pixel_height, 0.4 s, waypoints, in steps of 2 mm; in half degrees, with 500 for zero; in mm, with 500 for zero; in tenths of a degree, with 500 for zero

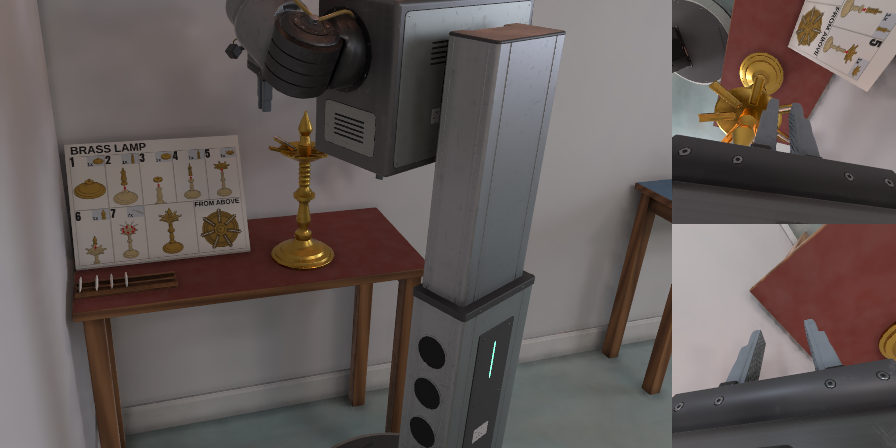R 149 630 1723, -15 95 28, -14 26 -96, 46. L -149 407 1516, -2 100 5, -45 -5 89, 14. Base. Camera 1496, 2 42 91, 100 -4 0

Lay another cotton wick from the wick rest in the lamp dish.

R380168433500500500501 L218136512500557512500
